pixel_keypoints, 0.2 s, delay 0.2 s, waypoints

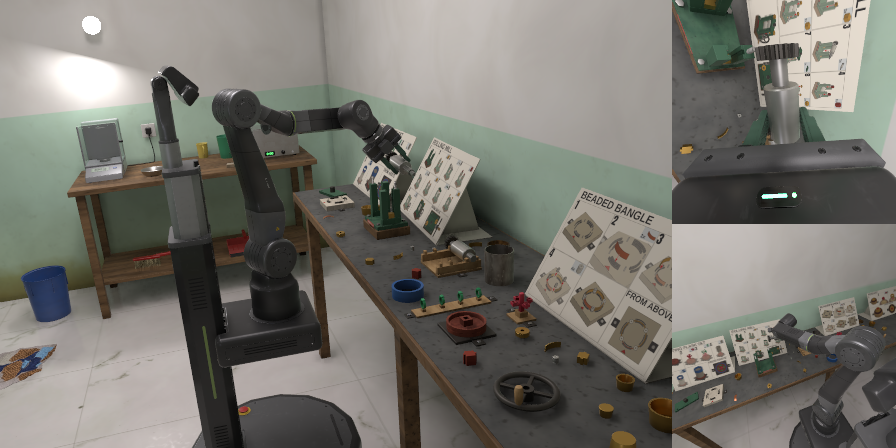R 201 -185 1841, 64 61 46, 71 -71 -5, 43. Base. Camera 688, -8 -95 -32

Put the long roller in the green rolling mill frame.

R527369555545415550556397551 B500501500
